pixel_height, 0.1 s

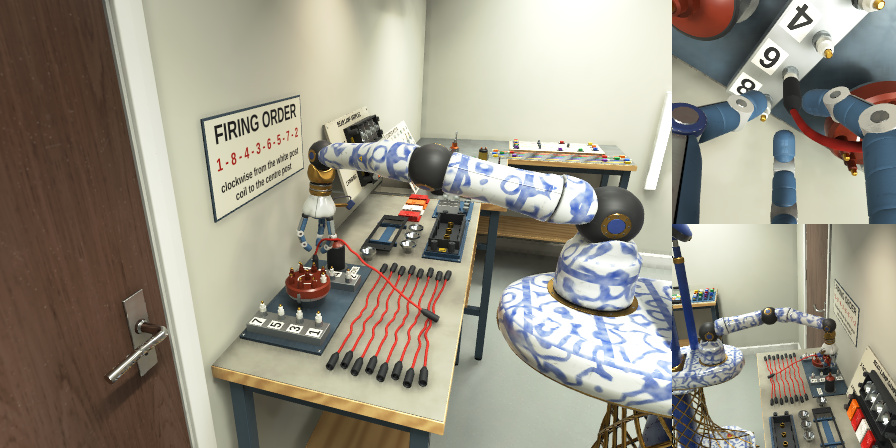R -65 504 1103, -10 99 -5, -17 -6 -98, 30, tips 0 -23 147, 21 12 147, -20 11 147. Base. Camera 623, -1 37 93, 100 3 0

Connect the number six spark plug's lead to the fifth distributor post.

R318230153502502504501t500500501i500500500m500500500
